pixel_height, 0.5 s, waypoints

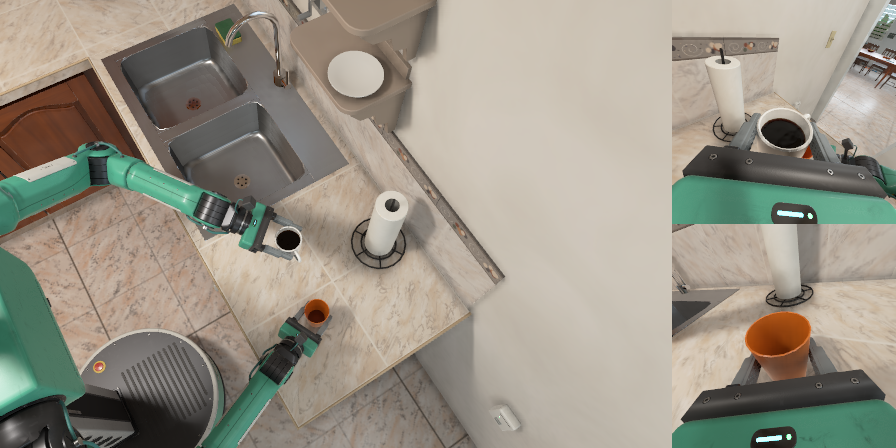R 24 1464 331, 52 33 79, 83 0 -55, 63. L -47 1206 450, 91 34 -25, -26 -2 -96, 68. Camera 1519, 5 92 38, 100 -5 0

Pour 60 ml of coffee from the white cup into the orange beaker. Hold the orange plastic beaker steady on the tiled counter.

R317312053500500501492 L288282225500516504494
